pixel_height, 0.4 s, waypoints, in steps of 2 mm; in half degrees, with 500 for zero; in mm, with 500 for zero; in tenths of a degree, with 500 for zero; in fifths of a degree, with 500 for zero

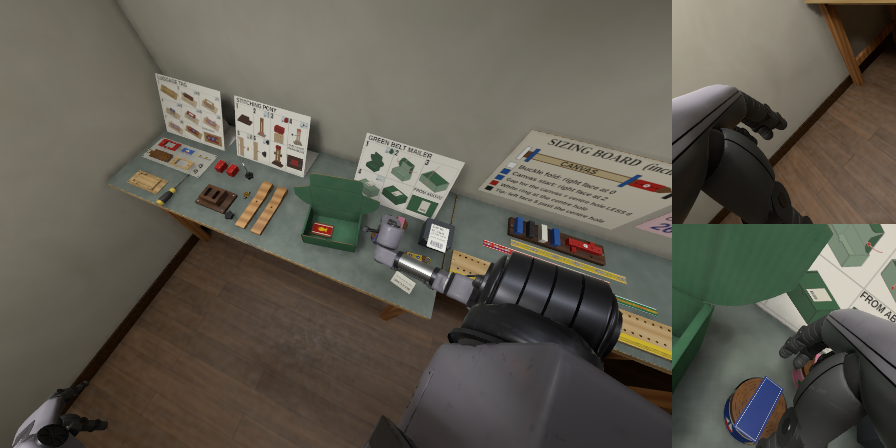R 191 854 419, -7 100 2, 39 0 92, 91, tips 15 -6 124, 25 100 125, 5 99 126, -16 100 122, -38 96 106. L -602 693 -137, 0 100 0, 79 0 -61, 96, tips 15 12 123, 26 -105 124, 5 -106 125, -16 -106 122, -40 -102 103. Base. Head -52 62. Camera 1802, 0 88 47, 100 0 0

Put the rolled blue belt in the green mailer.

R377234446500500500501t500500500i500500500m500501500r500500500l500503499 L089406554 B500500500
